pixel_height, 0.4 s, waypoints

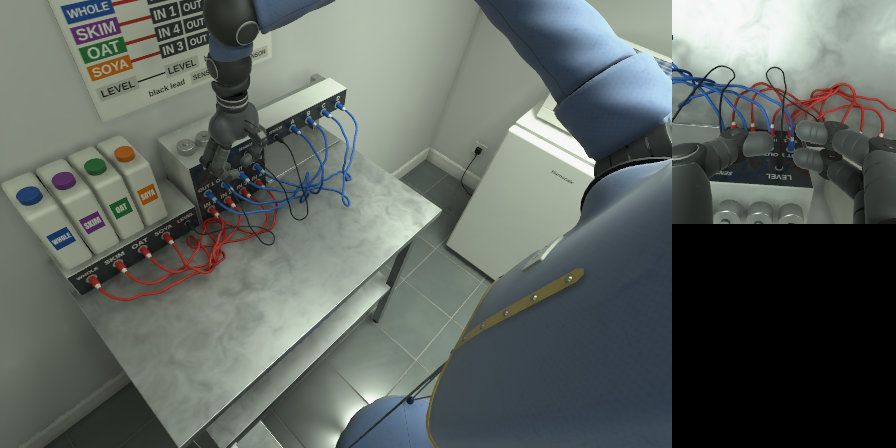R -165 635 665, -4 100 3, -67 -1 -74, 20, tips 0 -22 159, 15 21 160, -15 21 160. Base. Camera 898, 8 77 63, 100 -10 0

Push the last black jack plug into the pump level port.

R249162315497500496499t500500500i500500500m500500500 B500500500
